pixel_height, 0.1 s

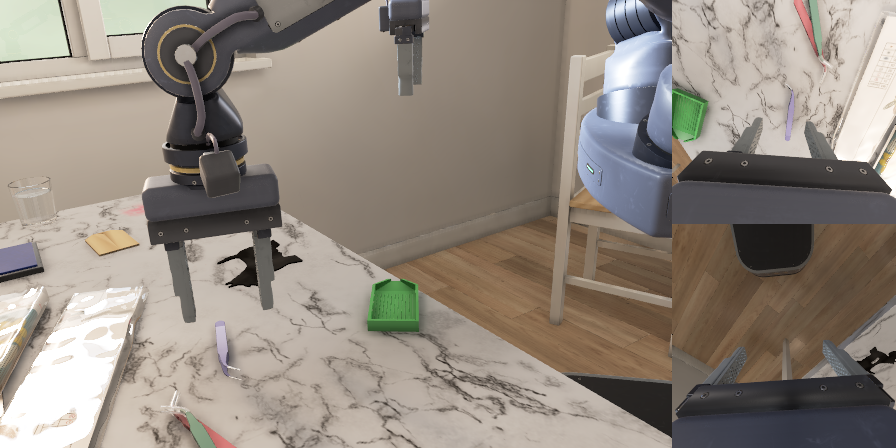R 110 114 912, 0 100 0, -24 0 -97, 110. L -116 248 474, 0 100 0, -97 0 -24, 60. Camera 300, -2 35 94, 100 6 0

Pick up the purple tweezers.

R410081186500500500500 L222307041500500500466
